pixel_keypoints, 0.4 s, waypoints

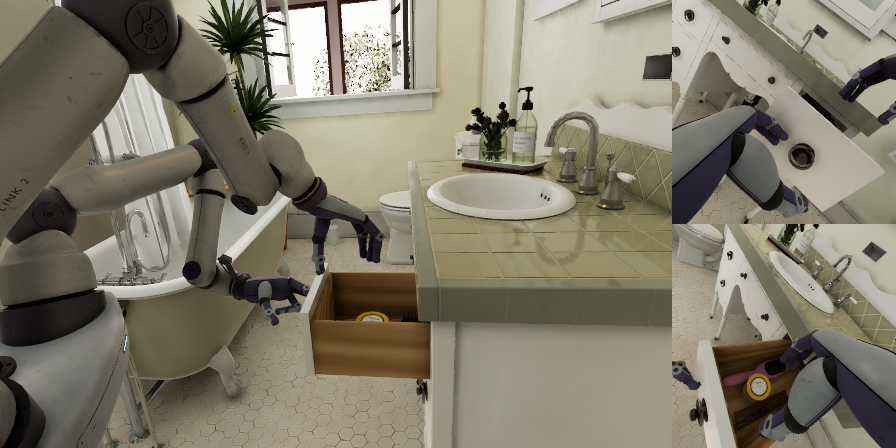R 16 70 775, 8 94 32, 87 -23 44, 88, tips 17 -1 137, 27 103 138, 6 104 138, -17 104 134. L -92 197 895, 54 48 -69, -84 23 -49, 85, tips 16 0 137, 27 -100 138, 6 -103 138, -11 -31 88. Camera 527, -7 -94 -33

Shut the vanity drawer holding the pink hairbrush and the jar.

R494441377472554378526530386t500500500i500500500m500501500r500500500 L458583471467646472507617489t500500500i501494499m500500500r500500499
